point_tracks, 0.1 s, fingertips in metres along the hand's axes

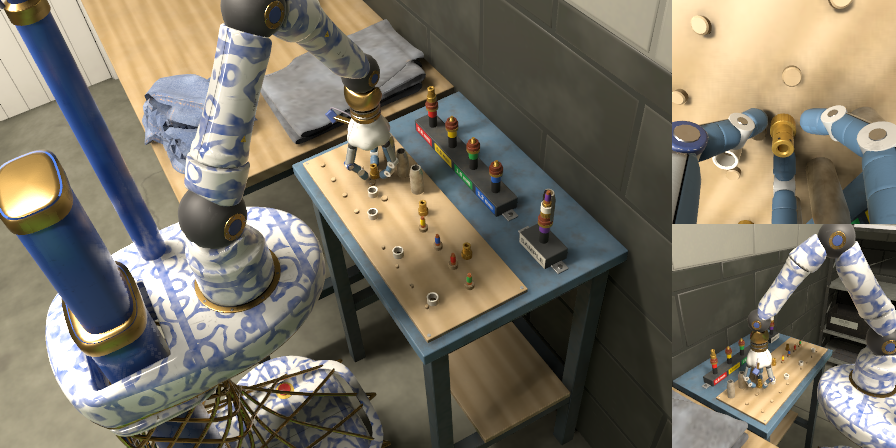R 81 -116 1551, 14 66 74, 89 -41 19, 29, tips 0 -23 147, 19 11 146, -19 11 147. Base. Camera 1101, -14 -66 -74
0: (366.8, 125.2, 1.462)
1: (362.9, 172.7, 1.546)
2: (383.3, 163.6, 1.555)
3 thumb: (0.000, -0.023, 0.147)
4 index: (0.019, 0.011, 0.146)
5 middle: (-0.019, 0.011, 0.147)
base: (0.000, 0.000, 0.000)

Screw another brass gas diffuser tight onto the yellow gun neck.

0: (367.1, 127.8, 1.467)
1: (363.2, 175.0, 1.551)
2: (383.5, 165.9, 1.560)
4 index: (0.020, 0.011, 0.146)
